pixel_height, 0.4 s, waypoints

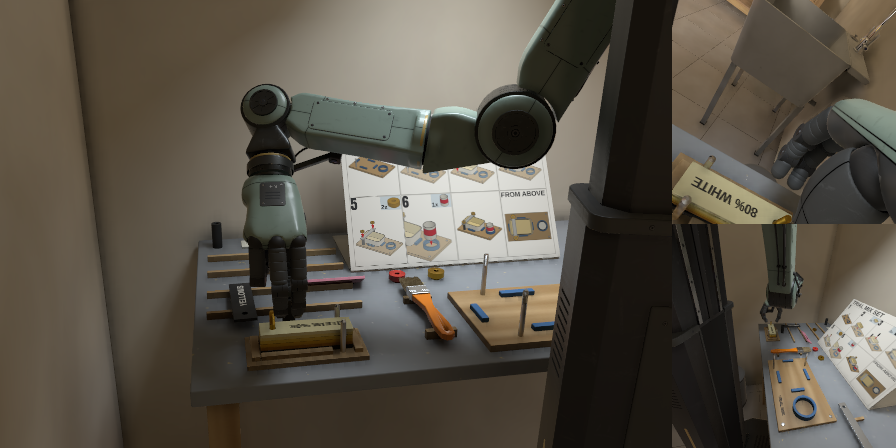R -62 382 784, 1 100 -1, 9 -2 -100, 45, tips 19 24 148, 31 87 150, 8 88 150, -13 48 80. Base. Camera 472, 0 33 94, 100 -1 0

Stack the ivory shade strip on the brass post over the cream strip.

R287268110501539499500t500500500i500500500m500500500r500500500 B500500500
